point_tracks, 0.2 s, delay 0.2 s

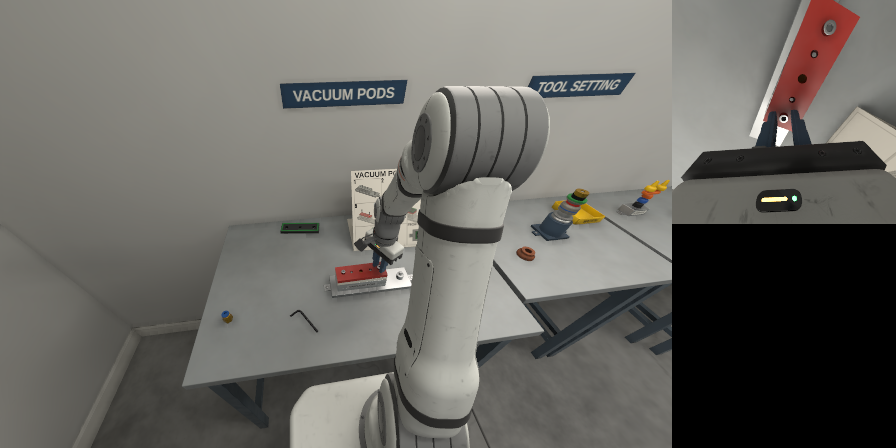R 137 132 753, 0 75 66, -60 -53 60, 19. Base. Camera 691, 0 -74 -67
0: (383.4, 238.1, 0.673)
1: (382.7, 268.7, 0.741)
2: (373.9, 260.9, 0.765)
base: (0.000, 0.000, 0.000)

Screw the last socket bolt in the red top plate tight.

0: (383.5, 238.1, 0.673)
1: (380.0, 267.2, 0.745)
2: (376.8, 262.5, 0.759)
